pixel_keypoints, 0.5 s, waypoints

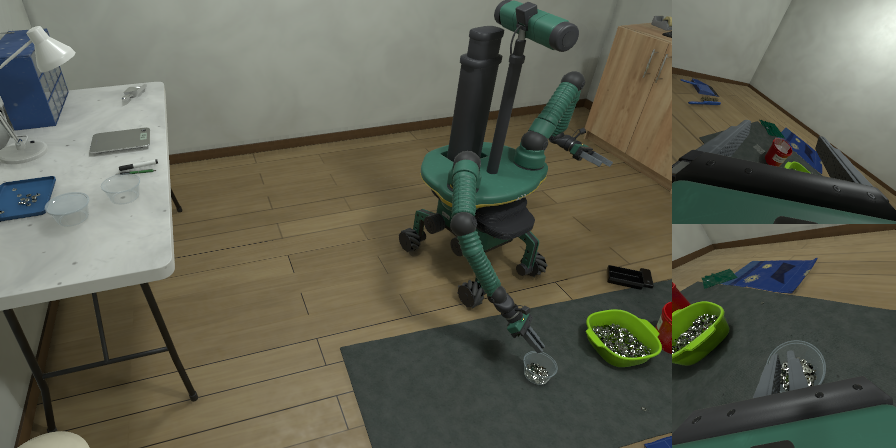R 781 474 1857, 63 78 0, -60 48 -64, 13. L 1227 -278 2217, 56 57 -59, -76 8 -65, 110. Base. Camera 1626, 0 -80 -59

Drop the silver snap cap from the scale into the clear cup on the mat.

R679649502700682499698687503 L742389500759408500770408500 B500500500
